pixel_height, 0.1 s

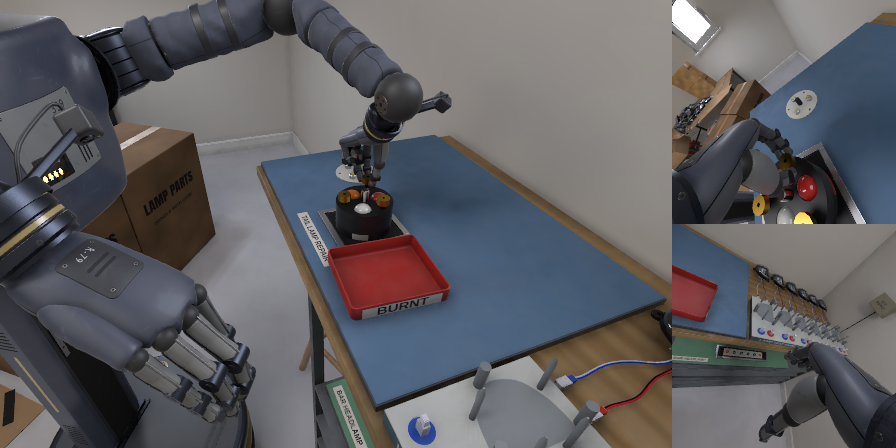R -132 289 195, 0 100 0, 98 0 -18, 96, tips 15 -12 123, 21 106 124, 4 106 125, -13 107 122, -28 104 102. L 68 390 691, 1 100 0, 41 -1 -91, 17, tips 16 -30 124, 24 -62 125, 6 -62 125, -10 -43 56, -22 -42 51. Base. Camera 497, 1 59 81, 100 -1 0

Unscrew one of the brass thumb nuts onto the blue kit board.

R175362208 L367177107500500500485t501490498i499504499m499505498r500500500l501501501 B500500500
